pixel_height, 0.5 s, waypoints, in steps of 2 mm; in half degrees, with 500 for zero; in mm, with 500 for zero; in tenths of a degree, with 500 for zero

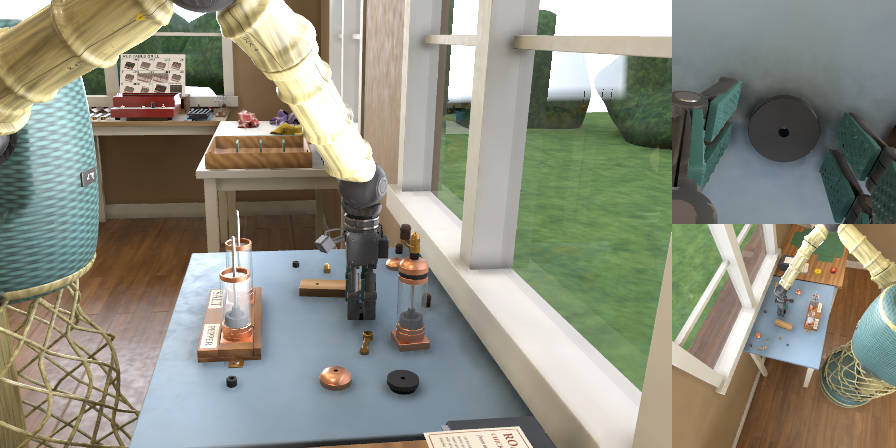R 50 483 1048, 0 100 0, -3 0 100, 70. Base. Camera 1310, 0 30 95, 100 -1 0

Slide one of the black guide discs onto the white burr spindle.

R359302413500499500439 B500500500
